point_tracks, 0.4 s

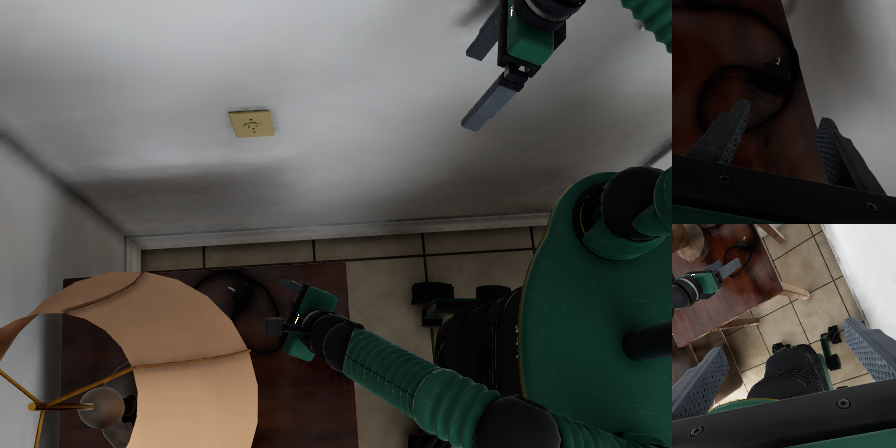R 183 -182 962, -33 43 84, 14 -86 50, 110. L -99 141 1284, -44 -14 89, 39 -92 5, 64. Camera 1406, 1 -24 -97
0: (525.0, 23.2, 0.861)
1: (472.6, 122.9, 0.929)
2: (477.1, 47.0, 0.994)
10: (306.6, 321.3, 1.178)
11: (288.0, 281.4, 1.286)
12: (268.9, 326.0, 1.282)

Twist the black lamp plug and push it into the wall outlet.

0: (525.1, 23.2, 0.861)
1: (472.7, 122.9, 0.929)
2: (477.2, 47.0, 0.994)
10: (298.0, 317.6, 1.226)
11: (274.7, 281.1, 1.331)
12: (250.6, 321.8, 1.314)
